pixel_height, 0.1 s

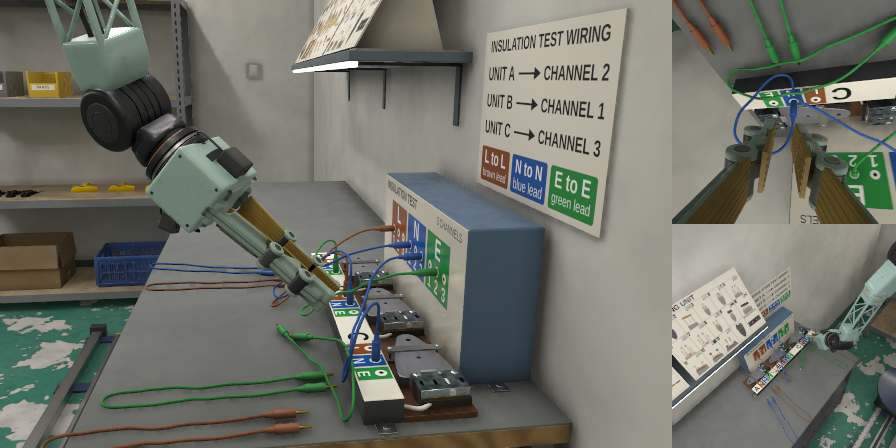R -22 267 729, 74 66 -15, 21 -2 98, 21. Base. Camera 404, 0 24 97, 100 -1 0

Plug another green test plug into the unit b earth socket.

R312279145513511520500 B500500500
